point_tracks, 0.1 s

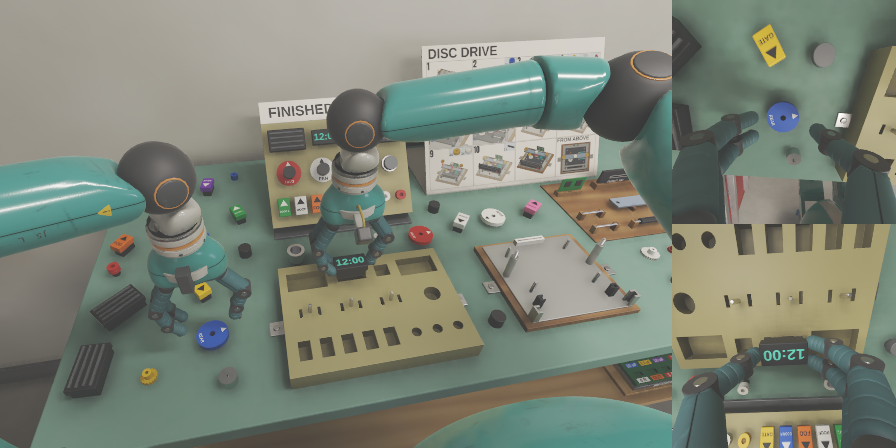R 22 56 610, -1 75 66, -98 12 -15, 47, tips 0 -33 145, 12 32 147, -12 32 147. L -180 128 545, -1 74 67, 97 -14 17, 56, tips 0 37 146, 12 -36 147, -12 -36 147. Base. Camera 1319, 1 -74 -67
0: (352.2, 197.6, 0.531)
1: (370.0, 255.7, 0.615)
2: (328.1, 261.5, 0.605)
3: (0.000, -0.033, 0.145)
4: (0.012, 0.032, 0.147)
5: (-0.012, 0.032, 0.147)
10: (185.2, 255.7, 0.465)
11: (233.9, 309.6, 0.552)
12: (177.9, 319.4, 0.539)
13: (0.000, 0.037, 0.146)
14: (0.012, -0.036, 0.147)
15: (-0.012, -0.036, 0.147)
base: (0.000, 0.000, 0.000)

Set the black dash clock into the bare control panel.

0: (353.5, 199.2, 0.534)
1: (365.8, 257.2, 0.617)
2: (333.0, 261.5, 0.609)
3: (0.000, -0.022, 0.143)
4: (0.012, 0.024, 0.146)
5: (-0.012, 0.024, 0.146)
10: (185.7, 258.0, 0.466)
11: (234.5, 311.4, 0.553)
12: (178.1, 321.3, 0.540)
